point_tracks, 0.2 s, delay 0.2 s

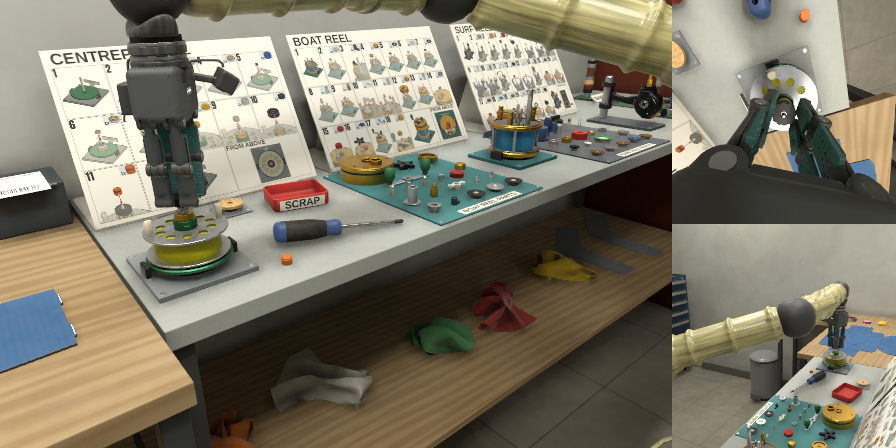R -196 -46 633, 3 92 39, 0 39 -92, 27. Base. Camera 313, -3 -92 -39
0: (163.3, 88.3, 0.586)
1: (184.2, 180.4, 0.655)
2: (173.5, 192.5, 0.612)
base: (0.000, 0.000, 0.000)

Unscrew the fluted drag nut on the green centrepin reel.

0: (164.0, 88.5, 0.587)
1: (179.0, 184.0, 0.643)
2: (180.5, 188.7, 0.626)
